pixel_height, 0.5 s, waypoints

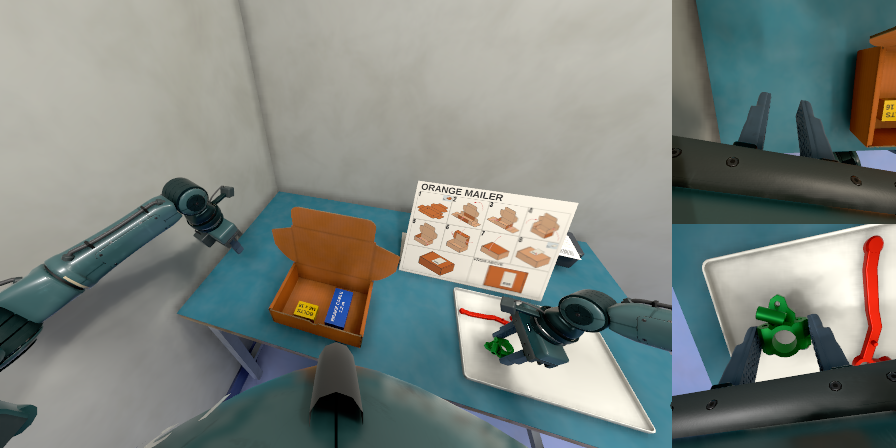R 400 578 201, -21 98 5, 23 0 97, 47. L -281 457 417, 7 97 25, 86 6 -51, 28. Base. Head 0 42. Camera 630, 0 67 74, 100 0 0

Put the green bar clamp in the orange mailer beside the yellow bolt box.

R502335103500504500491 L233245173 B500500500 E501500
